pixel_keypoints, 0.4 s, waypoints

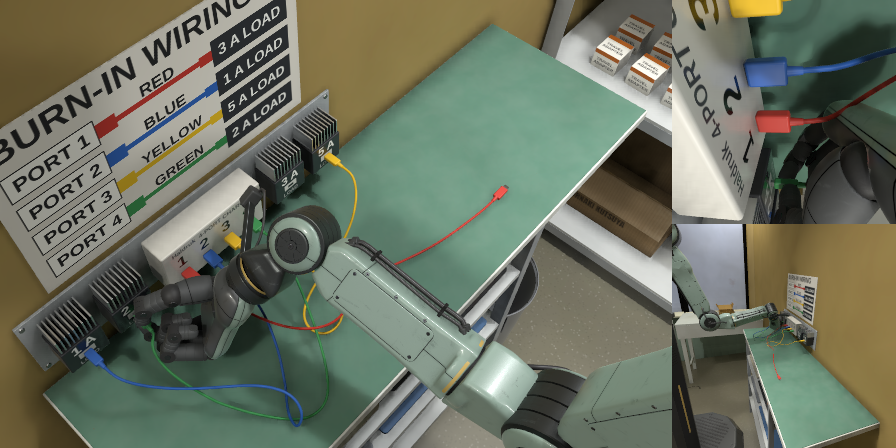R -256 126 934, -99 16 -5, 7 70 71, 0, tips 18 47 127, 25 66 131, 9 54 76, -14 52 68. Base. Camera 928, 0 -57 -82

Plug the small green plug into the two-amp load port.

R387614504291629504295644504t508520489i504480487m500500501r500500500
